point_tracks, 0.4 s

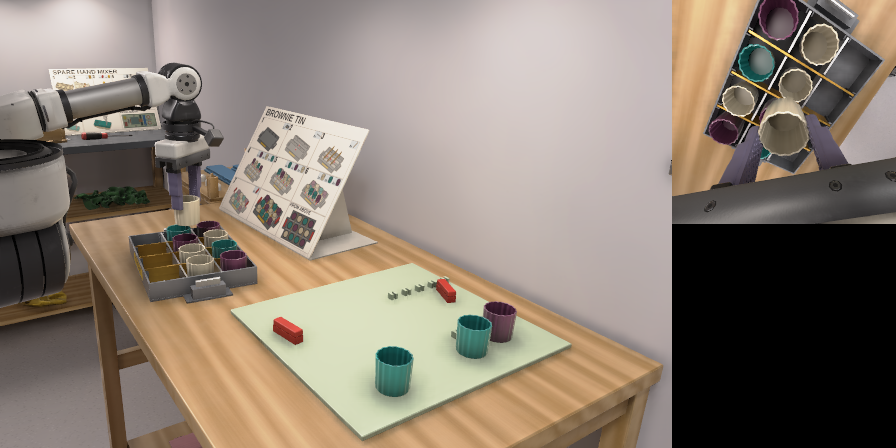R -292 -48 1120, -3 94 33, -36 30 -89, 47. Base. Camera 467, 3 -95 -32
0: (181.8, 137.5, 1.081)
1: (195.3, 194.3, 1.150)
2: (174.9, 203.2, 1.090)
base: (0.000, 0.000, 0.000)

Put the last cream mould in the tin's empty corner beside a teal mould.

0: (146.5, 137.0, 1.130)
1: (160.0, 191.7, 1.197)
2: (141.0, 199.6, 1.141)
